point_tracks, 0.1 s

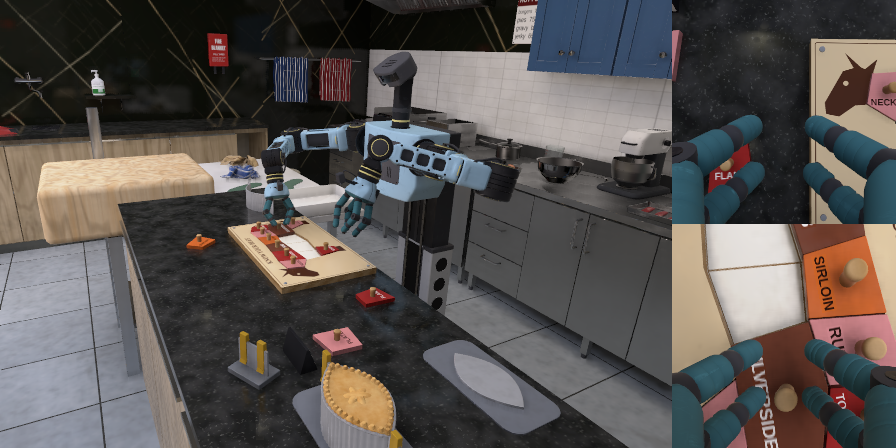R -194 -8 1627, 12 99 -3, -95 11 -29, 27, tips 19 -22 131, 19 21 131, -19 21 131, -19 -21 131. L 27 8 1233, -40 91 11, -48 -32 82, 27, tips 19 21 132, 19 -22 132, -19 -22 131, -19 22 131. Base. Camera 612, 3 -94 -34
0: (275.0, 186.3, 1.630)
1: (285.7, 219.9, 1.634)
2: (272.3, 221.3, 1.620)
3: (0.019, -0.022, 0.131)
4: (0.019, 0.021, 0.131)
5: (-0.019, 0.021, 0.131)
6: (-0.019, -0.021, 0.131)
10: (364.0, 183.9, 1.220)
11: (340.8, 223.1, 1.253)
12: (349.8, 228.9, 1.214)
13: (0.019, 0.021, 0.132)
14: (0.019, -0.022, 0.132)
15: (-0.019, -0.022, 0.131)
16: (-0.019, 0.022, 0.131)
base: (0.000, 0.000, 0.000)

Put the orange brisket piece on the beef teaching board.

0: (271.0, 176.5, 1.614)
1: (280.6, 210.8, 1.613)
2: (266.5, 211.7, 1.602)
4: (0.019, 0.022, 0.131)
6: (-0.019, -0.022, 0.131)
10: (364.1, 183.9, 1.220)
11: (340.9, 223.0, 1.253)
12: (349.9, 228.8, 1.214)
